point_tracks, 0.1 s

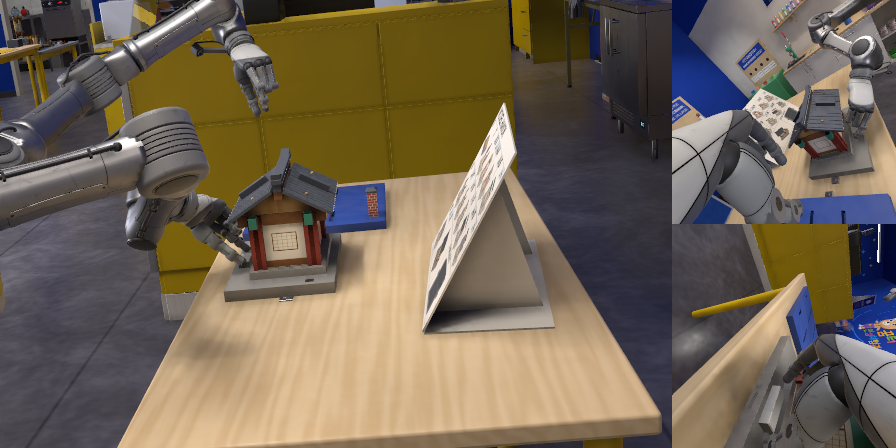R -177 54 1760, 71 67 20, 3 -32 95, 45, tips 12 9 134, 17 93 136, 7 47 79, -11 44 71. L -160 -245 1988, 26 97 5, -38 6 92, 28, tips 14 -20 134, 16 -82 135, 7 -47 80, -11 -43 71. Base. Camera 536, -11 -96 -27
0: (192.2, 208.5, 1.735)
1: (237.7, 258.4, 1.729)
2: (242.1, 246.3, 1.790)
3: (0.012, 0.009, 0.134)
4: (0.017, 0.093, 0.136)
5: (0.007, 0.047, 0.079)
6: (-0.011, 0.044, 0.071)
10: (243.9, 50.7, 1.983)
11: (255.3, 108.2, 2.011)
12: (262.3, 104.3, 1.966)
13: (0.014, -0.020, 0.134)
14: (0.016, -0.082, 0.135)
15: (0.007, -0.047, 0.080)
16: (-0.011, -0.043, 0.071)
base: (0.000, 0.000, 0.000)

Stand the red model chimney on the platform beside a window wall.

0: (181.1, 195.8, 1.728)
1: (226.8, 245.8, 1.722)
2: (231.5, 234.2, 1.783)
5: (0.007, 0.047, 0.080)
10: (258.2, 61.7, 1.964)
11: (275.1, 117.8, 1.999)
12: (280.5, 115.1, 1.953)
13: (0.013, -0.020, 0.134)
